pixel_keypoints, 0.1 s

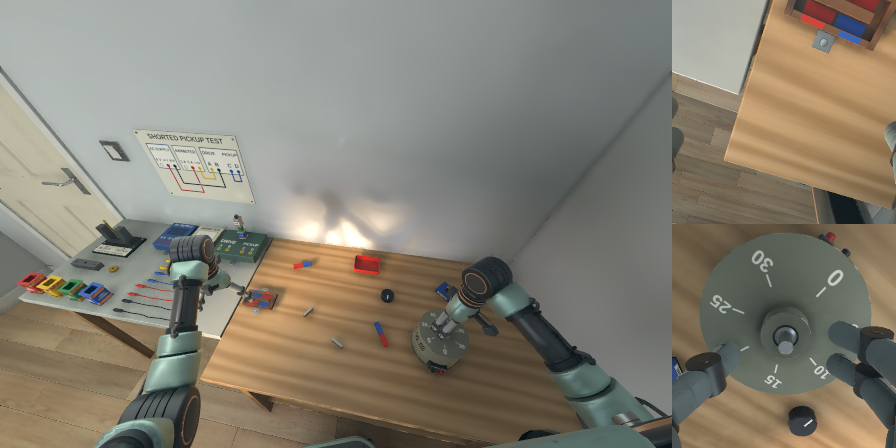R 320 286 634, 0 74 67, -87 33 -37, 55, tips 0 -37 146, 12 36 146, -12 35 147. L -336 236 683, 0 74 67, 99 -9 10, 126, tips 0 75 145, 12 -74 147, -12 -74 147. Base. Camera 791, 0 -74 -67

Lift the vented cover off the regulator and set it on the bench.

R624622523617644517601661523t500505500i500495500m500495500 L375579501414609501365618501 B500500500
